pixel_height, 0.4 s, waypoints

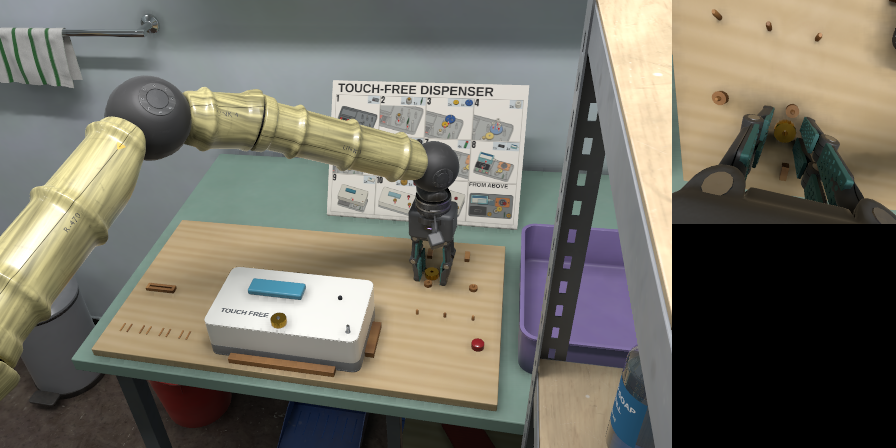R 121 828 959, 0 100 0, -94 0 34, 37. Base. Camera 866, -5 59 80, 100 8 0

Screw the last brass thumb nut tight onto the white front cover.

R432267038500500500475 B500500501
